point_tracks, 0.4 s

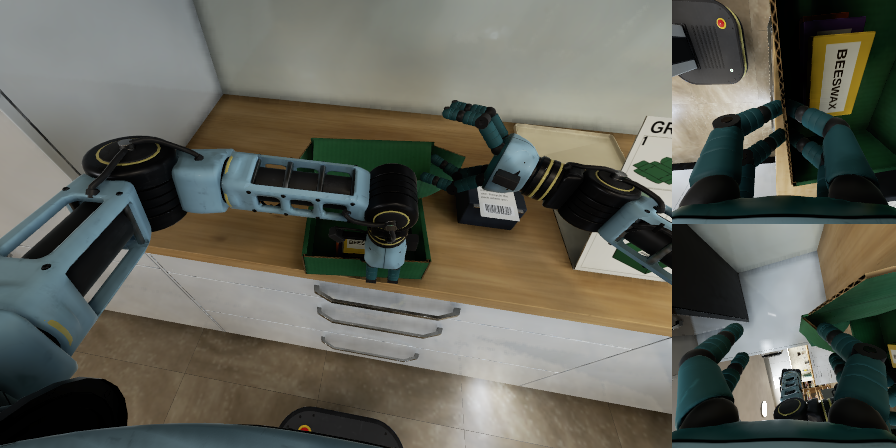R 173 -133 484, -83 -45 33, -13 73 68, 76, tips 19 -50 131, 19 42 132, -19 61 129, -19 -50 131. L 89 81 573, 8 51 85, 15 -85 50, 0, tips 19 5 129, 19 -7 128, -19 -3 129, -19 9 129. Base. Head 10 54. Camera 563, 0 -59 -81
0: (519.1, 169.9, 0.444)
1: (454.0, 111.2, 0.452)
2: (432.0, 166.0, 0.517)
3: (0.019, -0.050, 0.131)
4: (0.019, 0.042, 0.132)
5: (-0.019, 0.061, 0.129)
6: (-0.019, -0.050, 0.131)
10: (385.4, 235.3, 0.471)
11: (382.0, 260.7, 0.578)
12: (381.2, 270.4, 0.568)
13: (0.019, 0.005, 0.129)
14: (0.019, -0.007, 0.128)
15: (-0.019, -0.003, 0.129)
16: (-0.019, 0.009, 0.129)
base: (0.000, 0.000, 0.000)
head: (0.167, 0.936)

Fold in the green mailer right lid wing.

0: (541.0, 158.4, 0.446)
1: (479.0, 98.2, 0.474)
2: (447.0, 160.0, 0.498)
4: (0.019, 0.050, 0.131)
5: (-0.019, 0.052, 0.130)
10: (385.7, 235.4, 0.470)
11: (382.5, 260.7, 0.577)
12: (381.6, 270.5, 0.567)
13: (0.019, -0.020, 0.112)
14: (0.019, 0.027, 0.100)
15: (-0.019, 0.032, 0.098)
16: (-0.019, -0.028, 0.099)
head: (0.165, 0.936)
